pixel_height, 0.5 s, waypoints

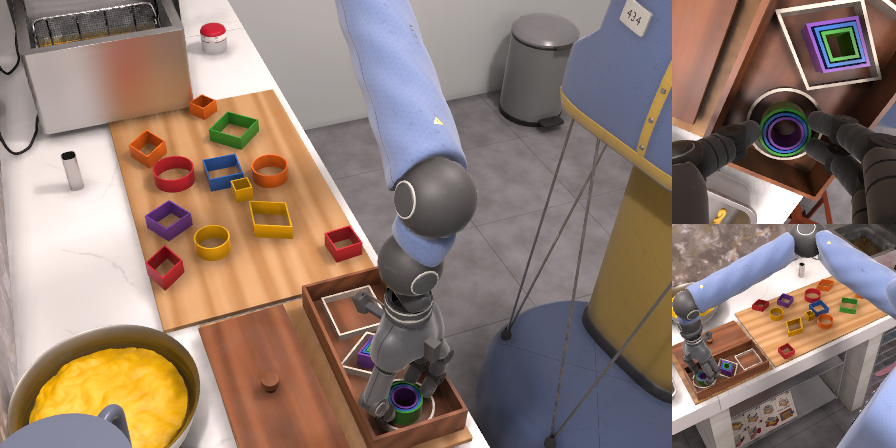R 98 903 654, 3 100 2, 70 -4 71, 46, tips 0 -35 176, 15 33 178, -15 33 178. Base. Camera 958, 0 67 75, 100 0 0

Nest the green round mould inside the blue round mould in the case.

R403394055501500500505t500497500i500503500m500503500 B500500501
